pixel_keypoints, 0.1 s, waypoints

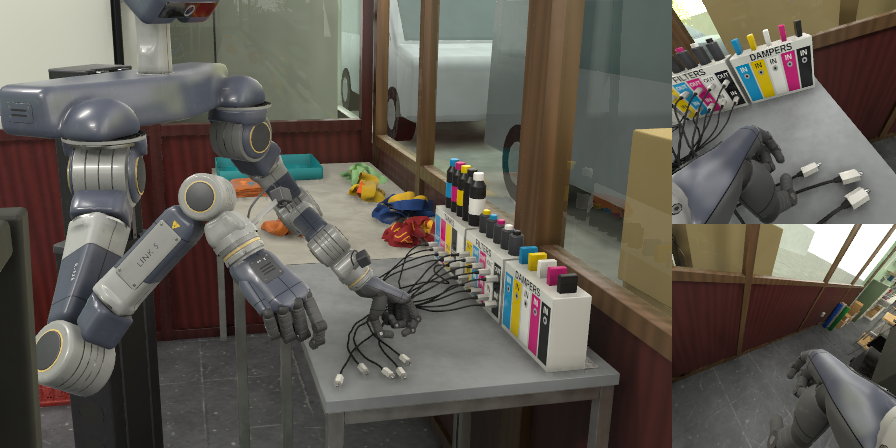R -52 163 1095, 19 88 43, 66 21 -72, 36, tips 15 12 111, 15 82 113, 7 44 74, -10 40 66, -21 39 60. L 125 234 1569, 14 99 -8, -93 10 -36, 7, tips 18 -31 106, 18 -63 108, 7 -44 74, -10 -40 66, -21 -40 59. Base. Camera 692, 0 -96 -28

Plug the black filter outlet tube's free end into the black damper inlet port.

R443561500451662499474678502t500500500i500500500m500500499l500500500 L552586501553675500568671502t500501500i500500501m500500499r500500500l500500500 B500500500
